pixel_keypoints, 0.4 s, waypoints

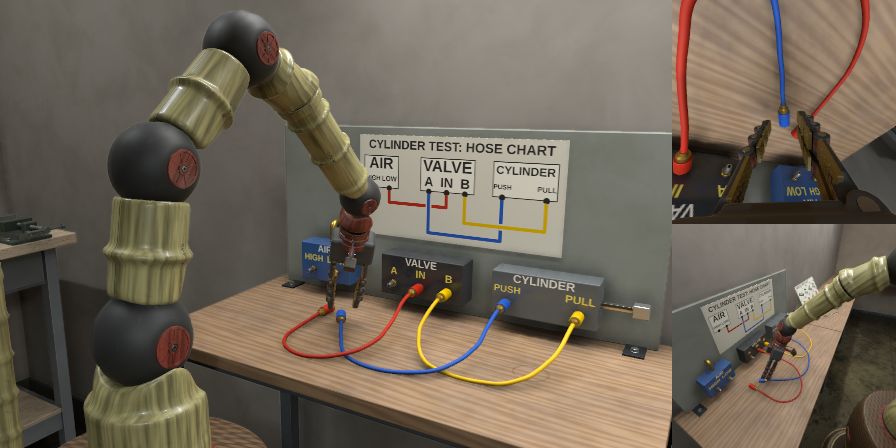R 19 166 1349, -11 80 59, -99 -12 -2, 42. Base. Camera 513, -1 -98 -21

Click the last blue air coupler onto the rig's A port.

R511553502519615502492610502 B500500500
